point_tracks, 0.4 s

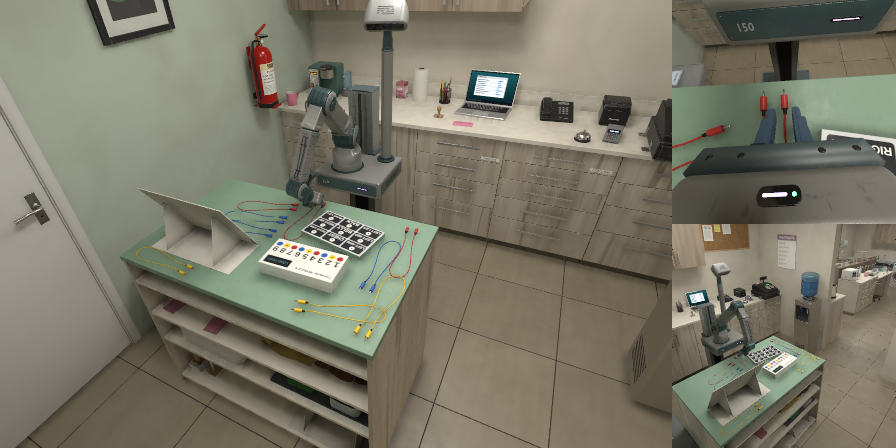R -78 -98 1774, 35 19 92, 90 21 -39, 22. Base. Camera 996, -6 -81 -58
0: (306.4, 194.5, 1.664)
1: (313.5, 200.4, 1.783)
2: (321.7, 202.2, 1.766)
base: (0.000, 0.000, 0.000)

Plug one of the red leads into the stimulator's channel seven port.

0: (310.7, 194.8, 1.697)
1: (317.4, 200.6, 1.815)
2: (325.5, 202.4, 1.799)
